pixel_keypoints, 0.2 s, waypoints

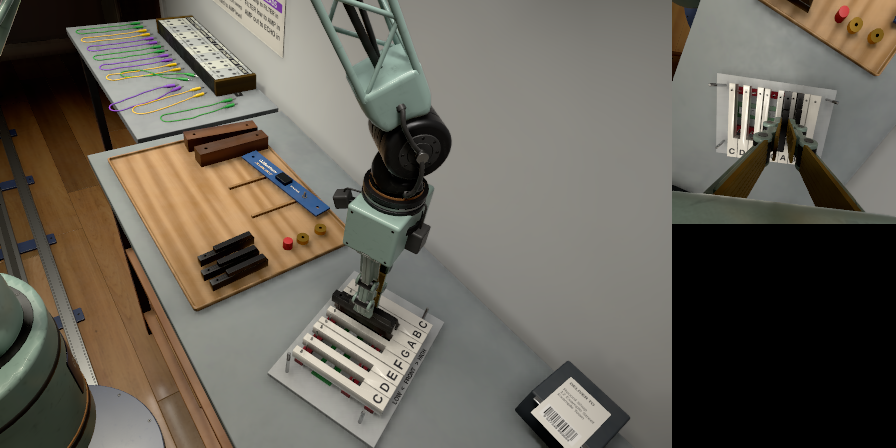R 56 134 788, -10 73 68, 54 -53 65, 12. Base. Camera 732, 13 -72 -69

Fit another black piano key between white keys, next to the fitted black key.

R542544501527620503534606499 B500500500
